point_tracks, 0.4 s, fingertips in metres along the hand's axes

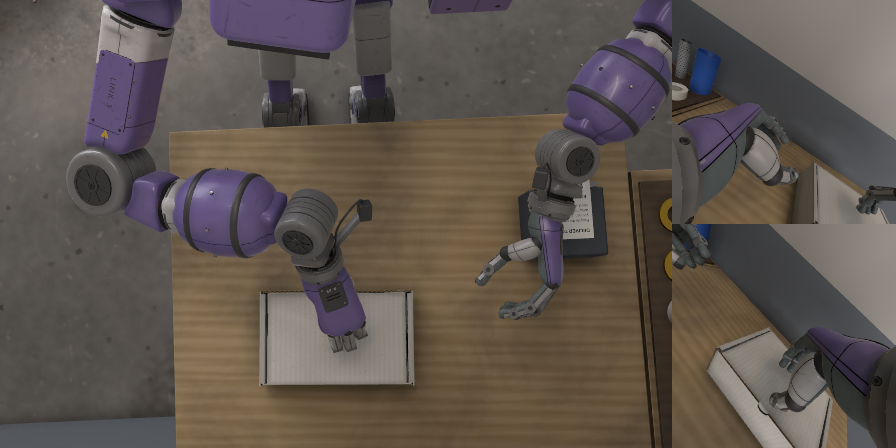R 13 132 1128, 0 22 98, 35 91 -20, 42, tips 15 18 124, 21 75 125, 3 76 125, -13 76 122. L 234 103 1089, -74 57 37, -58 -81 9, 40, tips 15 -20 125, 21 -75 125, 4 -74 125, -13 -75 121. Base. Camera 2057, -1 -10 -99
0: (344.9, 301.2, 1.011)
1: (336.5, 291.3, 1.134)
2: (351.2, 329.9, 1.121)
3 thumb: (0.015, 0.018, 0.124)
4 index: (0.021, 0.075, 0.125)
5 middle: (0.003, 0.076, 0.125)
6 ring: (-0.013, 0.076, 0.122)
10: (565.2, 247.8, 1.045)
11: (483.0, 276.6, 1.091)
12: (507.5, 310.2, 1.086)
13 thumb: (0.015, -0.020, 0.125)
14 index: (0.021, -0.075, 0.125)
15 middle: (0.004, -0.074, 0.125)
16 ring: (-0.013, -0.075, 0.121)
base: (0.000, 0.000, 0.000)

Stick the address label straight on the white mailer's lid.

0: (319.3, 325.8, 1.001)
1: (306.2, 309.7, 1.123)
2: (331.5, 343.1, 1.117)
5 middle: (0.004, 0.075, 0.125)
10: (565.3, 247.8, 1.044)
11: (483.1, 276.8, 1.091)
12: (507.6, 310.2, 1.086)
14 index: (0.021, -0.074, 0.125)
16 ring: (-0.012, -0.074, 0.122)
